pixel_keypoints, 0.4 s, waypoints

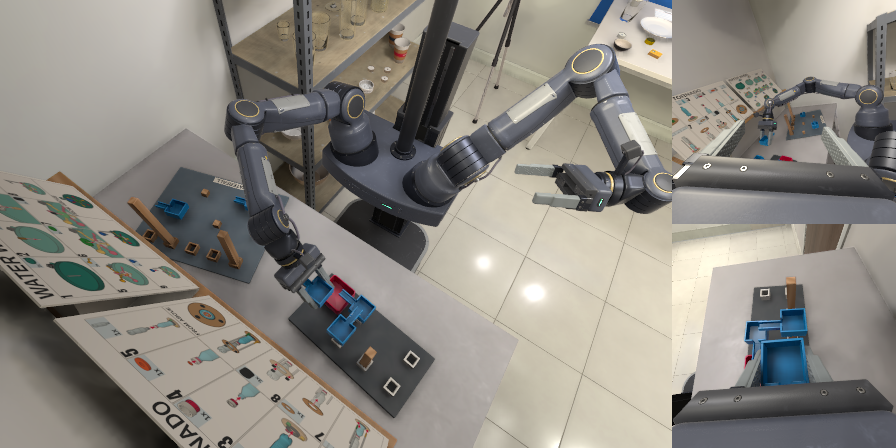R -37 171 858, 48 75 46, -63 66 -42, 52. L 390 -82 706, -99 -9 9, 13 -58 81, 110. Base. Camera 1021, 4 -51 -86

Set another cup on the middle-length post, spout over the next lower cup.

R460575471494613469477643473 L755445500683416500703463500 B500500500
